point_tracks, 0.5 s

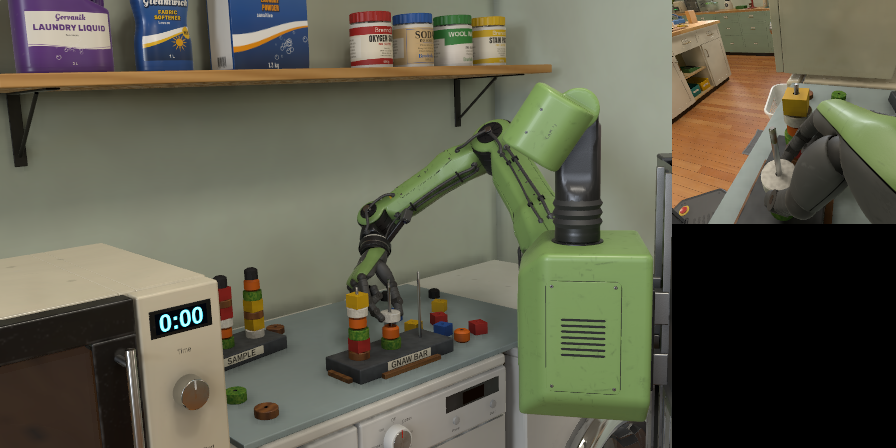R 98 167 1394, 43 84 -32, -76 15 -64, 19, tips 15 23 124, 15 69 125, 7 45 63, -10 43 56. Base. Camera 508, -5 -98 -17
0: (359.0, 256.8, 1.432)
1: (394.6, 309.3, 1.406)
2: (379.9, 313.9, 1.381)
3: (0.015, 0.023, 0.124)
4: (0.015, 0.069, 0.125)
5: (0.007, 0.045, 0.063)
6: (-0.010, 0.043, 0.056)
base: (0.000, 0.000, 0.000)

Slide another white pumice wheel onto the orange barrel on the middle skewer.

0: (359.2, 261.4, 1.434)
1: (392.0, 314.8, 1.403)
2: (382.9, 317.7, 1.388)
3: (0.016, 0.029, 0.123)
4: (0.016, 0.064, 0.124)
